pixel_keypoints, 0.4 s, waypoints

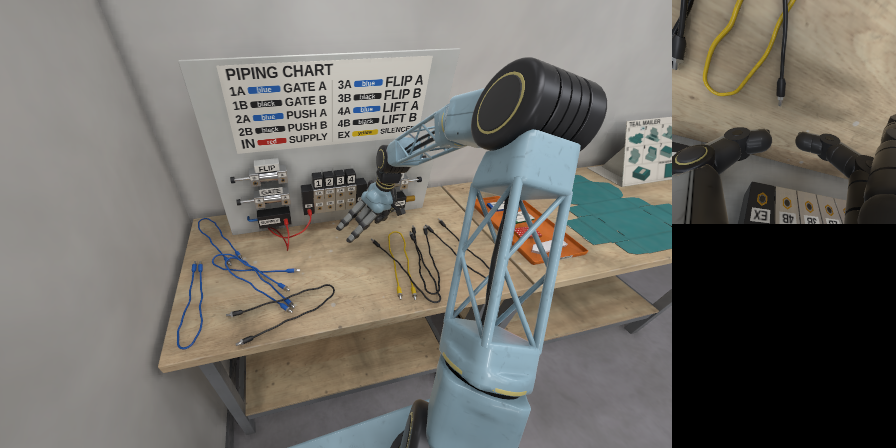R 130 -1 1036, -14 68 72, -82 33 -47, 26, tips 0 -26 158, 30 124 158, 0 23 160, -30 124 158. Base. Head -16 40. Camera 749, 0 -77 -64

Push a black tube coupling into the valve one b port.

R552477508543508511536519494t500497500i500502499m500502500r500501499 B500500500
